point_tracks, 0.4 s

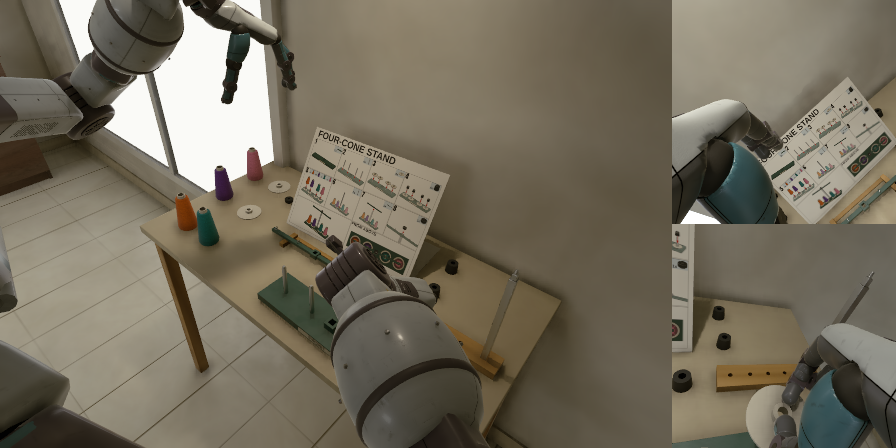R 119 190 809, -5 66 75, 96 -17 22, 5, tips 24 39 134, 27 73 135, 9 55 81. L -155 -276 856, -1 79 61, -79 36 -49, 119, tips 21 14 152, 30 -130 154, 6 -130 154. Base. Camera 789, 1 -79 -61
0: (408.0, 287.8, 0.719)
1: (390.8, 323.4, 0.807)
2: (402.8, 320.4, 0.812)
3: (0.024, 0.039, 0.134)
4: (0.027, 0.073, 0.135)
5: (0.009, 0.055, 0.081)
10: (252.4, 23.1, 0.783)
11: (227.2, 94.3, 0.822)
12: (287.7, 80.2, 0.890)
13: (0.021, 0.014, 0.152)
14: (0.030, -0.130, 0.154)
15: (0.006, -0.130, 0.154)
base: (0.000, 0.000, 0.000)

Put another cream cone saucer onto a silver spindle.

0: (405.9, 303.2, 0.710)
1: (388.9, 337.6, 0.797)
2: (398.5, 334.9, 0.802)
3: (0.024, 0.041, 0.133)
4: (0.027, 0.070, 0.134)
5: (0.009, 0.055, 0.082)
10: (252.6, 23.1, 0.783)
11: (227.4, 94.2, 0.822)
12: (287.8, 80.2, 0.890)
